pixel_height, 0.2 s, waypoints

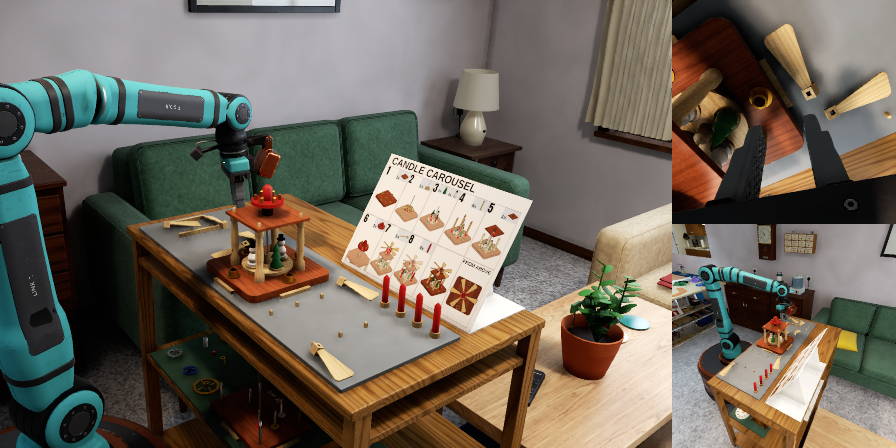R -216 521 1448, 8 100 3, -36 1 93, 32. Base. Camera 675, 1 36 93, 100 -4 0

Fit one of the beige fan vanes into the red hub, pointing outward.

R233224088504470495500 B500500500
